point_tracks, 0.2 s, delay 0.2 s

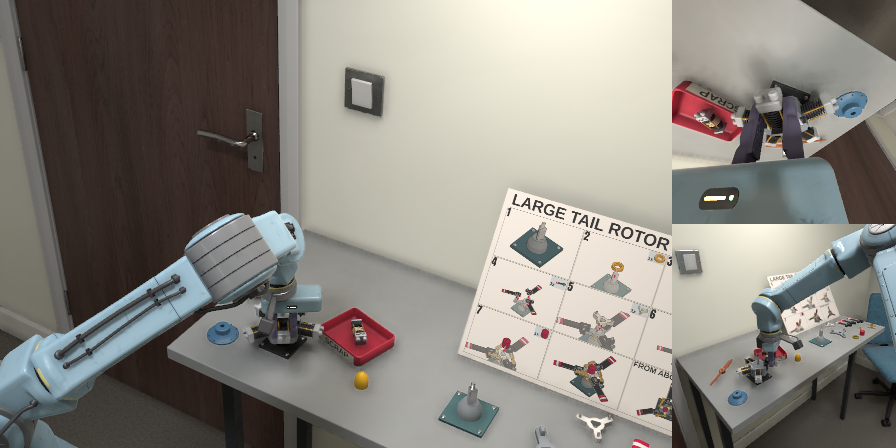R -105 191 1572, -2 84 55, -100 3 -9, 21. Camera 1092, 2 -84 -54
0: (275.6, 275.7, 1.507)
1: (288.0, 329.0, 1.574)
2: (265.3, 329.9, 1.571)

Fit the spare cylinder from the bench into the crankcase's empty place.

0: (275.8, 275.9, 1.509)
1: (282.7, 329.4, 1.575)
2: (271.5, 330.0, 1.573)
